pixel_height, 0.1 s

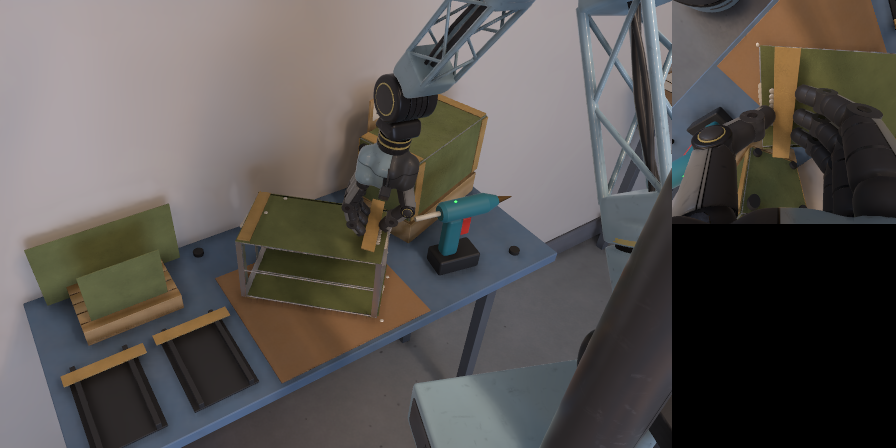R 94 775 914, -12 99 2, -98 -12 18, 21, tips 0 -23 176, 30 21 178, 0 21 178, -30 21 178. Base. Camera 986, 2 65 76, 100 -3 0

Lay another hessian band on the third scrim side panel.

R377221202500500500486t500508497i500495499m500497499r500495499 B500500500
